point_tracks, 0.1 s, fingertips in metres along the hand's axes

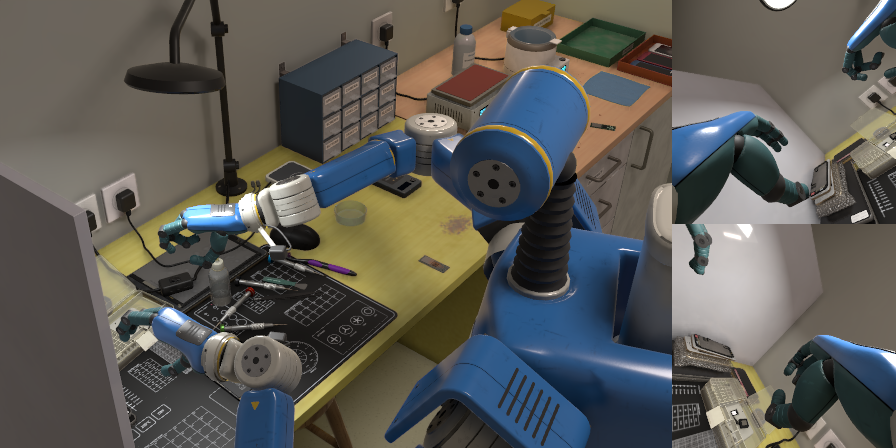R -262 58 1464, -57 68 46, -82 -44 -37, 14, tips 17 26 106, 17 68 108, 6 43 74. L -270 183 1264, -62 42 67, 66 74 14, 63, tips 15 -8 124, 21 -86 126, 5 -85 125. Base. Camera 1848, 0 -81 -59
0: (214.7, 208.0, 1.409)
1: (187.7, 261.7, 1.470)
2: (169.5, 253.0, 1.458)
3 thumb: (0.017, 0.026, 0.106)
4 index: (0.017, 0.068, 0.108)
5 middle: (0.006, 0.043, 0.074)
10: (190.5, 320.5, 1.184)
11: (167.9, 369.5, 1.270)
12: (128.8, 328.4, 1.258)
13 thumb: (0.015, -0.008, 0.124)
14 index: (0.021, -0.086, 0.126)
15 middle: (0.005, -0.085, 0.125)
base: (0.000, 0.000, 0.000)

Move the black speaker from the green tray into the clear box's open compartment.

done
